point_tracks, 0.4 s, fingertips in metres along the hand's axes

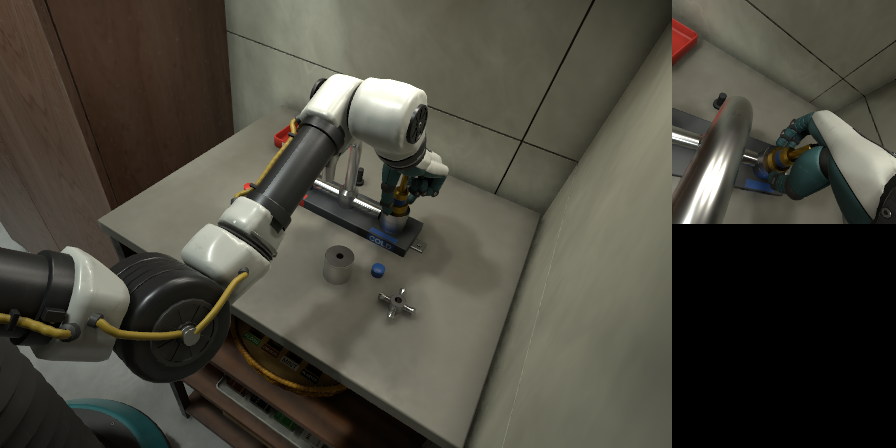R 101 -38 661, -11 71 69, 69 -45 57, 35, tips 15 22 124, 24 72 125, 6 72 125, -9 40 61, -21 40 56. Base. Camera 500, 11 -71 -70
0: (415.4, 136.1, 0.577)
1: (386.7, 206.7, 0.645)
2: (407.1, 192.7, 0.676)
3 thumb: (0.015, 0.022, 0.124)
4 index: (0.024, 0.072, 0.125)
5 middle: (0.006, 0.072, 0.125)
6 ring: (-0.009, 0.040, 0.061)
7 little: (-0.021, 0.040, 0.056)
base: (0.000, 0.000, 0.000)

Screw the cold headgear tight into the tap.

0: (416.9, 135.8, 0.576)
1: (400.1, 210.7, 0.640)
2: (395.6, 188.2, 0.679)
4 index: (0.023, 0.072, 0.126)
6 ring: (-0.010, 0.041, 0.065)
7 little: (-0.021, 0.040, 0.058)
